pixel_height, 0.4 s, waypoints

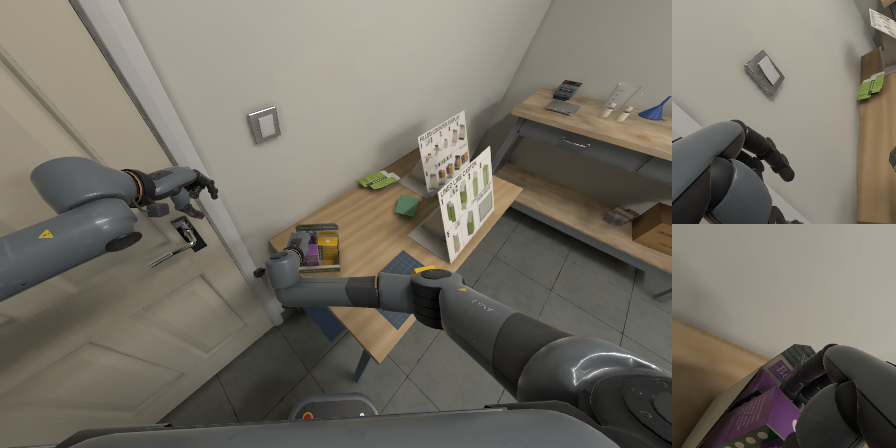R -104 630 438, 24 92 30, -2 -30 95, 38, tips 17 16 124, 26 69 125, 6 71 124, -15 74 121. L -313 365 390, 6 97 24, -19 25 -95, 24, tips 17 -19 124, 26 -74 125, 6 -44 75, -13 -41 67. Base. Camera 738, 0 75 66, 100 0 0

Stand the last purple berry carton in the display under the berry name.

R304253090503500501485t501515498i499492498m500495499r500499500 L203202373500500500499t500500500i499500500m500500500r500500500 B500500500
